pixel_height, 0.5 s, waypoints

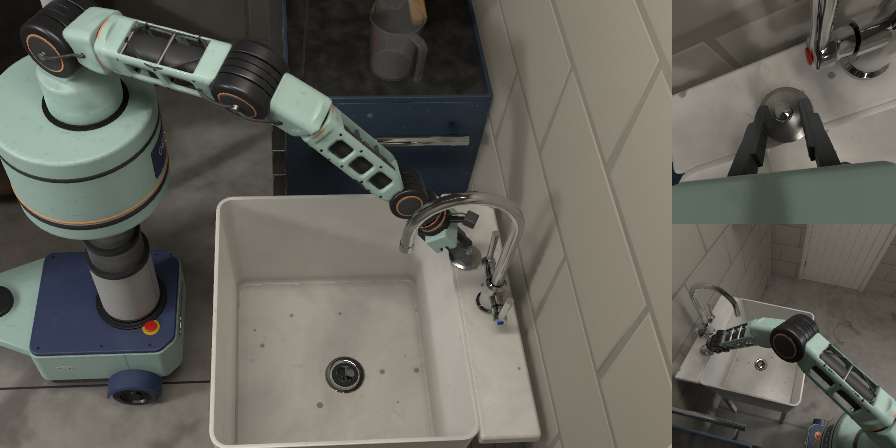R 336 1413 943, 65 76 -8, -12 0 -99, 32. Camera 1738, 4 81 58, 100 -4 0

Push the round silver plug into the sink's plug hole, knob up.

R469253326500500500468
